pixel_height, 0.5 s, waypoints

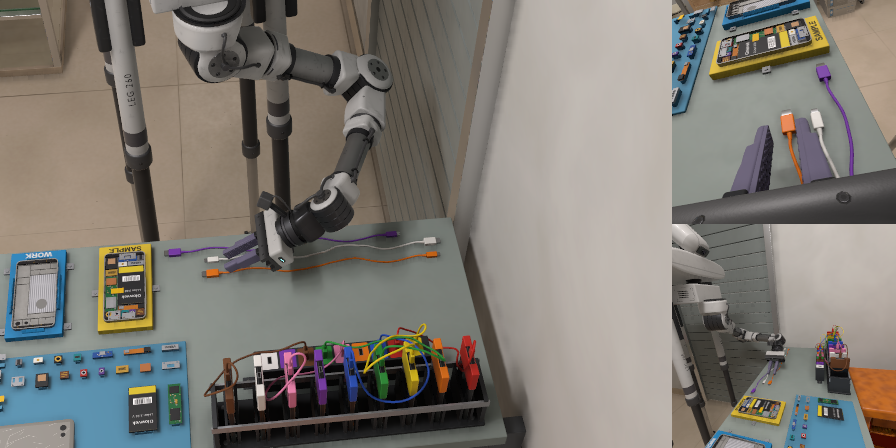R -158 1580 1221, -84 52 -13, -14 1 99, 23. Base. Camera 1624, 2 77 64, 100 -3 0

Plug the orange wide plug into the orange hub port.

R216266023500501500500
